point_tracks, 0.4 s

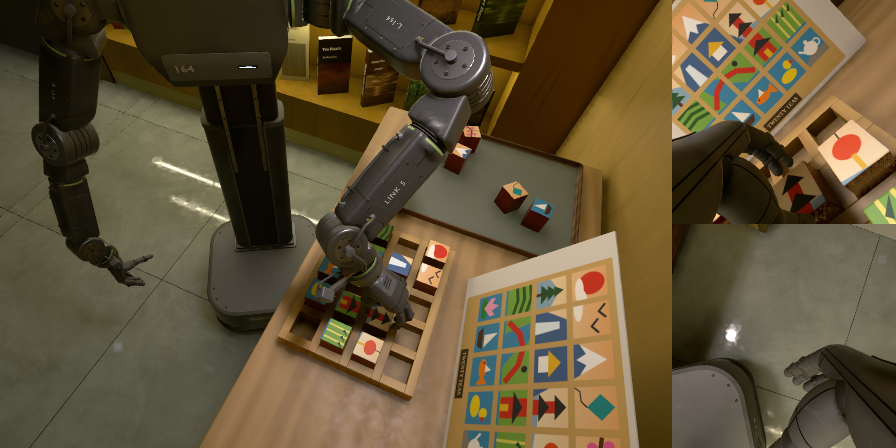R -569 138 1177, 60 -2 80, -43 84 34, 81, tips 13 -10 103, 18 89 104, 3 90 105, -11 90 102, -24 88 86. L 84 167 723, -4 58 81, -92 -34 20, 45, tips 13 -10 105, 20 -67 106, 5 -67 106, -8 -36 47, -18 -35 43. Base. Camera 1608, 4 -58 -81
0: (101.2, 274.1, 1.081)
1: (148.8, 255.5, 1.160)
2: (139.9, 282.4, 1.194)
3: (0.013, -0.010, 0.103)
4: (0.018, 0.089, 0.104)
5: (0.003, 0.090, 0.105)
6: (-0.011, 0.090, 0.102)
7: (-0.024, 0.088, 0.086)
10: (391.4, 284.4, 0.626)
11: (364.5, 307.5, 0.730)
12: (397.7, 321.2, 0.717)
13: (0.013, -0.010, 0.105)
14: (0.020, -0.067, 0.106)
15: (0.005, -0.067, 0.106)
16: (-0.008, -0.036, 0.047)
17: (-0.018, -0.035, 0.043)
base: (0.000, 0.000, 0.000)

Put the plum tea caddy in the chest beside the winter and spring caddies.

10: (410.5, 254.8, 0.615)
11: (378.9, 281.5, 0.720)
12: (416.3, 297.1, 0.705)
13: (0.012, -0.008, 0.105)
14: (0.020, -0.072, 0.106)
15: (0.005, -0.072, 0.106)
16: (-0.008, -0.034, 0.053)
17: (-0.018, -0.033, 0.048)
